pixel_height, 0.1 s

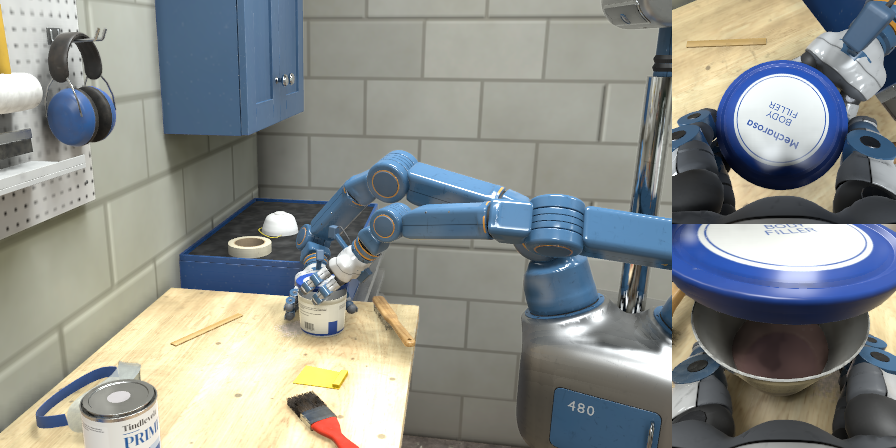R -34 575 1355, 9 45 -89, -99 0 -10, 115, tips 0 -71 116, 16 71 118, -15 70 118. L -10 501 1305, -57 74 36, 56 2 83, 110, tips 0 72 115, 17 -68 117, -15 -53 119. Camera 616, 0 27 96, 100 0 0

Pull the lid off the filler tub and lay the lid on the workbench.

R318296059500500500500t500500500i500500500m500500500 L336281129499494497485t500490505i495524504m504505501
